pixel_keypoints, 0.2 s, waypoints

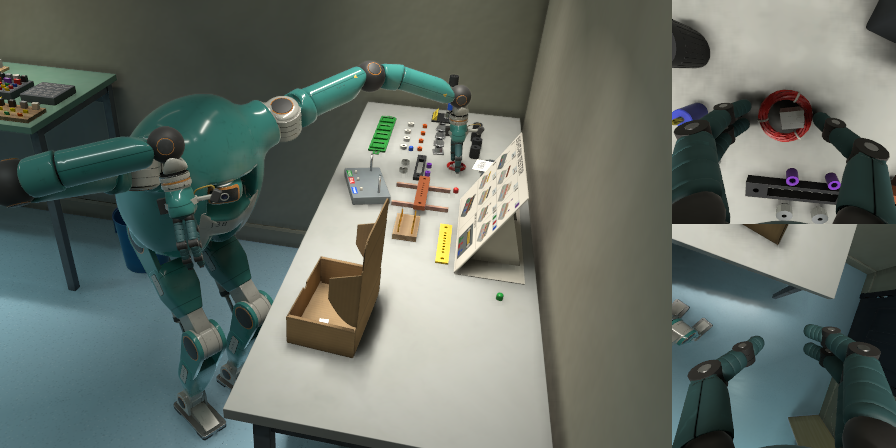R -287 67 1275, 19 94 27, 10 25 -96, 44, tips 0 -31 145, 12 30 147, -12 30 147. L 408 -206 2090, 7 85 53, -12 53 -84, 70, tips 0 42 146, 12 -44 147, -12 -47 146. Base. Camera 943, 3 -85 -53

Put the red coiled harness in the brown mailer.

R345464500362541498359553502t500500500i500500500m500500500 L620360500620417502619401497t500498500i500512500m500513501 B500500500
